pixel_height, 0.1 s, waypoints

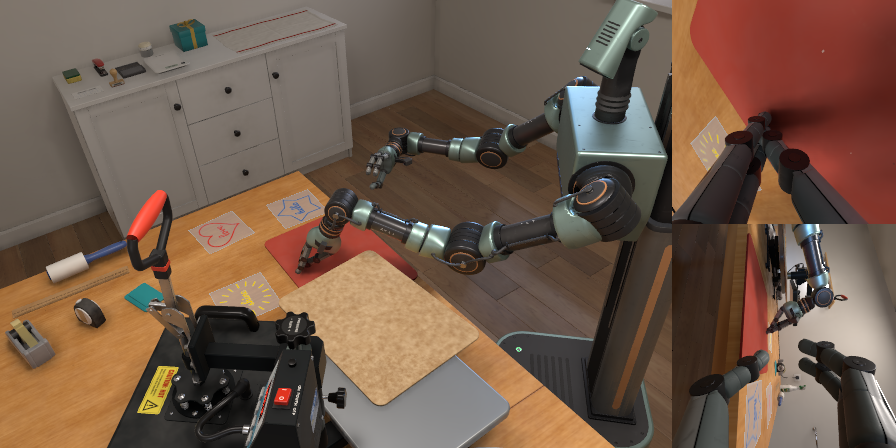R 30 976 1480, -42 0 -91, 0 -100 0, 32, tips 0 -25 146, 12 24 147, -12 24 147. L -159 1044 1172, -43 90 9, 88 44 -17, 0, tips 0 -22 143, 12 -23 157, -12 -24 158. Camera 1062, -5 61 79, 100 8 0

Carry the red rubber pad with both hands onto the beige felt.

R372178085501500499501t500500500i500500500m500500500 L309266021500500499500t500490493i500507500m500512496
